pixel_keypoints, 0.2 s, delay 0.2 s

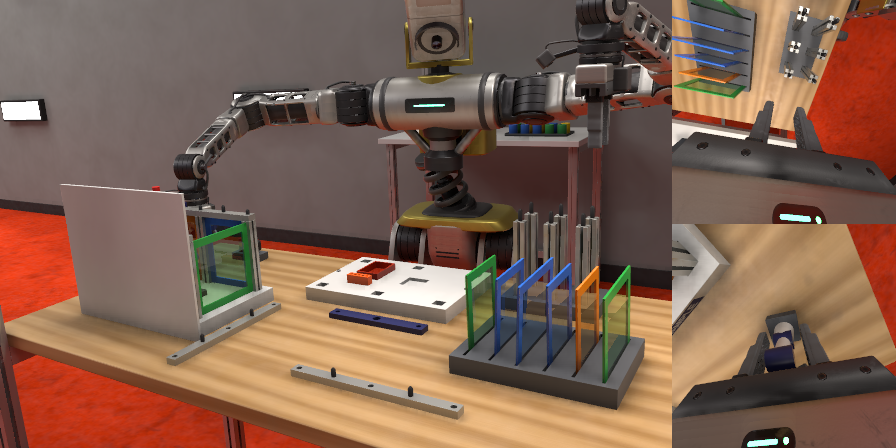R -326 69 1635, 7 97 24, -49 -18 85, 44. L 427 -138 1106, 7 97 24, 56 -24 79, 29. Base. Camera 477, -7 -97 -24

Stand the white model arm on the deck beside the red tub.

R359469500366542512363540489 L761260500 B500500500
